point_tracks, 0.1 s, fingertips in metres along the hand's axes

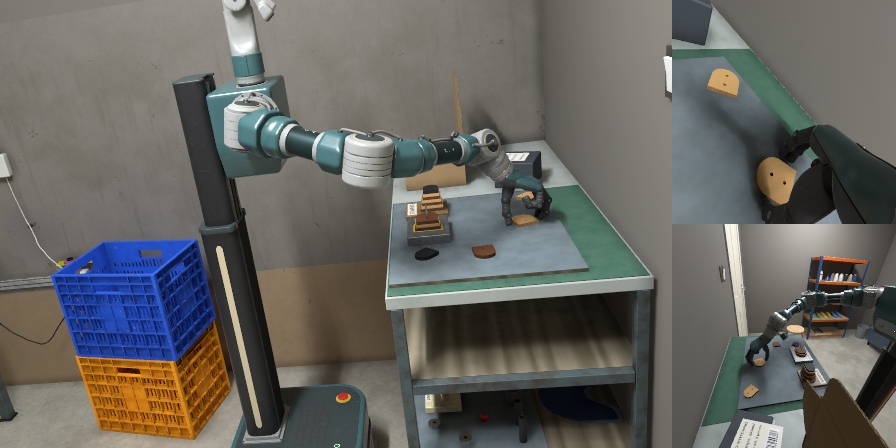R 450 -18 1539, 15 93 35, 97 -21 13, 61, tips 15 8 125, 23 85 126, 6 85 125, -9 40 66, -21 40 59. Camera 1458, -15 -93 -35
0: (520.6, 167.7, 1.497)
1: (507.5, 219.2, 1.533)
2: (539.0, 212.1, 1.544)
3 thumb: (0.015, 0.008, 0.125)
4 index: (0.023, 0.085, 0.126)
5 middle: (0.006, 0.085, 0.125)
6 ring: (-0.009, 0.040, 0.066)
7 little: (-0.021, 0.040, 0.059)

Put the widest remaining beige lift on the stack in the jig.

0: (520.5, 168.8, 1.498)
1: (507.9, 220.2, 1.534)
2: (538.5, 213.3, 1.545)
3 thumb: (0.015, 0.011, 0.124)
4 index: (0.023, 0.083, 0.126)
5 middle: (0.006, 0.083, 0.125)
6 ring: (-0.010, 0.040, 0.065)
